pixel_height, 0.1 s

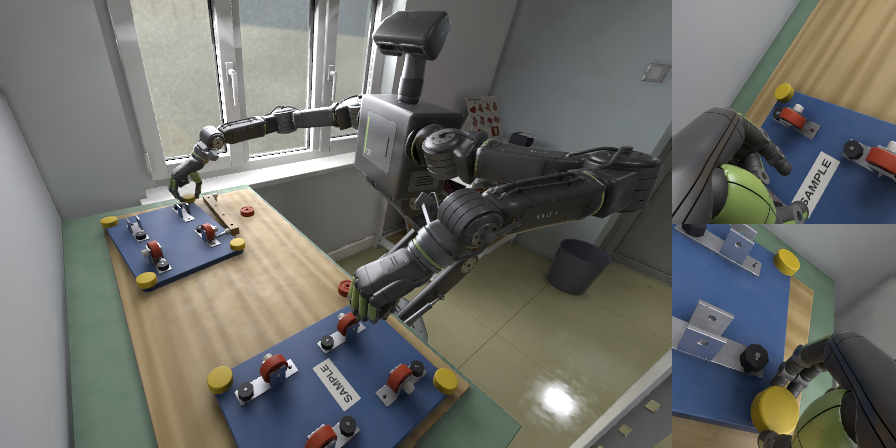R -479 514 961, -1 100 -1, -87 -1 -49, 34, tips 15 22 124, 24 71 125, 7 71 125, -10 43 56, -22 42 51. L 92 389 357, 0 100 0, 99 0 14, 14, tips 15 -26 124, 15 -67 125, 6 -44 74, -9 -40 66, -21 -39 59. Base. Camera 565, 4 52 85, 100 -8 0

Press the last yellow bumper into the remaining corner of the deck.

R188197045500500500485t503530490i498484496m500484494r500500500l500500500 L371312176500500500501t500500500i500500500m500500500r500500500l500500501 B500500500
